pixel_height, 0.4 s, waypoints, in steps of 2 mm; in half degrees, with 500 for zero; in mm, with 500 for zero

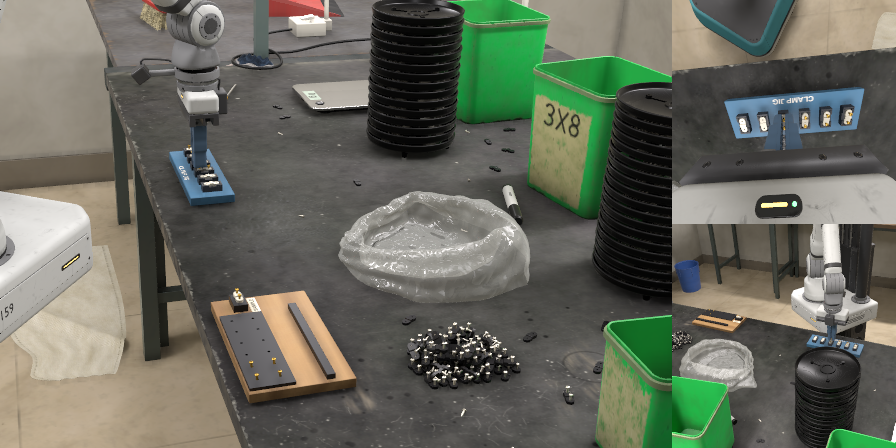R -204 580 1506, 0 100 0, -30 0 95, 4. Camera 1385, 1 42 91, 100 -3 0

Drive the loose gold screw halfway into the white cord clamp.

R198159402500604500497
